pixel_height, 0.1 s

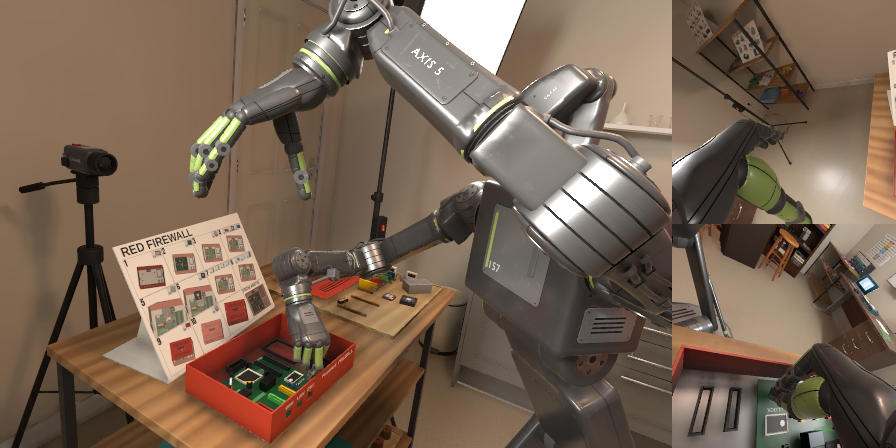R 4 518 768, 0 100 -1, 53 0 -85, 0, tips 13 42 124, 23 46 124, 6 52 124, -10 41 61, -22 40 55. L -85 90 478, 0 100 0, 97 0 24, 96, tips 15 12 123, 21 -106 124, 4 -106 125, -13 -107 122, -28 -104 102. Base. Camera 568, 3 25 97, 99 -11 0

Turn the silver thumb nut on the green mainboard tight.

R311369045501558500500t503512496i500500499m500496499r500501498l501501499 L254186478500500500500 B500500500
